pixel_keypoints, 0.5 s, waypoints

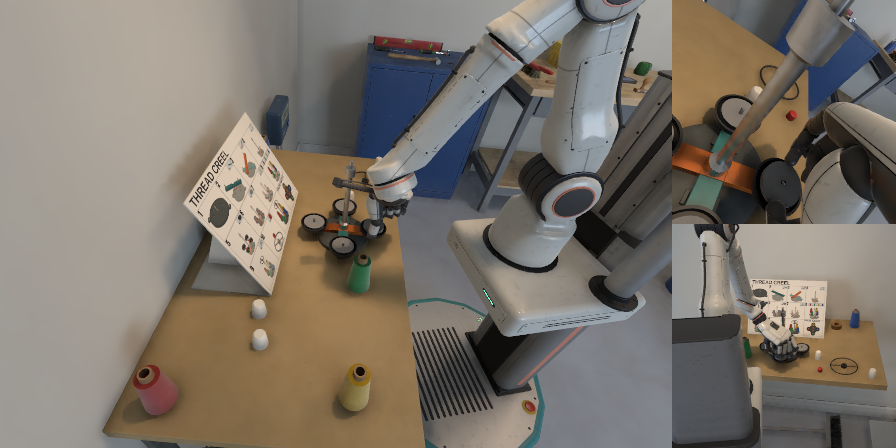R 108 5 935, -8 74 67, 27 -63 73, 32, tips 23 30 161, 22 103 162, 9 63 96, -14 58 86, -30 58 78. Base. Camera 666, 8 -74 -66

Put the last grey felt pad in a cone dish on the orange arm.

R544451500535512497538492504t499499503i500501503m500500500r500500500l500500500 B500500500
